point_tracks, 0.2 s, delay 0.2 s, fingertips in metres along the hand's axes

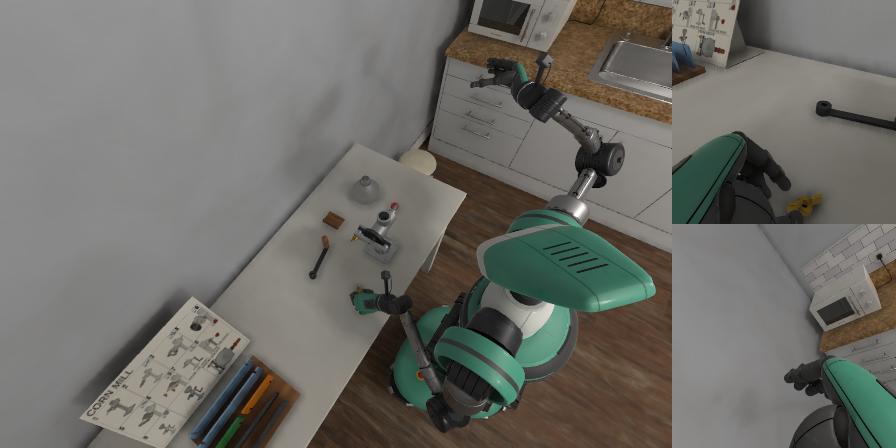R 419 -429 945, -76 -30 57, 58 -72 39, 96, tips 15 -12 123, 21 106 124, 4 106 125, -13 107 122, -28 104 102. L 91 260 1263, -7 -7 99, 96 -26 5, 11, tips 15 -29 124, 16 -66 125, 6 -44 74, -10 -41 66, -21 -39 60. Base. Camera 1257, -9 -51 -86
0: (528.6, 74.0, 0.876)
1: (473.9, 83.5, 0.923)
2: (490.4, 61.5, 0.968)
3 thumb: (0.015, -0.012, 0.123)
4 index: (0.021, 0.106, 0.124)
5 middle: (0.004, 0.106, 0.125)
6 ring: (-0.013, 0.107, 0.122)
7 little: (-0.028, 0.104, 0.102)
10: (363.8, 301.0, 1.143)
11: (362.8, 290.2, 1.263)
12: (355.0, 292.5, 1.262)
13 thumb: (0.015, -0.029, 0.124)
14 index: (0.016, -0.066, 0.125)
15 middle: (0.006, -0.044, 0.074)
16 ring: (-0.010, -0.041, 0.066)
17 little: (-0.021, -0.039, 0.060)
base: (0.000, 0.000, 0.000)

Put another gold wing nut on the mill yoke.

0: (528.6, 74.1, 0.876)
1: (473.9, 83.6, 0.922)
2: (490.3, 61.5, 0.968)
10: (363.6, 300.8, 1.155)
11: (362.7, 290.1, 1.275)
12: (354.9, 292.3, 1.274)
13 thumb: (0.015, -0.028, 0.124)
14 index: (0.015, -0.066, 0.125)
16 ring: (-0.010, -0.040, 0.065)
